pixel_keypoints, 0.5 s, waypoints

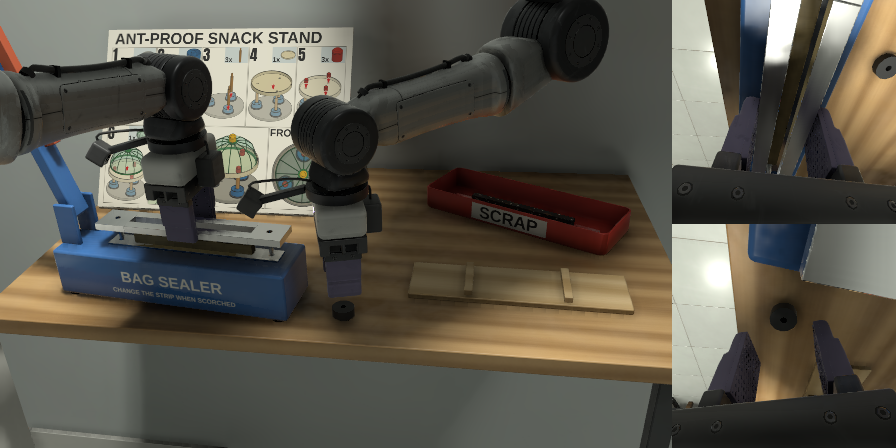R 7 58 819, 5 89 45, -10 -45 89, 48. L -181 -2 863, 5 89 46, 28 -45 85, 41. Base. Camera 488, -5 -89 -45

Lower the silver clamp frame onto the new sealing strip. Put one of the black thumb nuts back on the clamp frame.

R500433500 L341363503364484498345513507
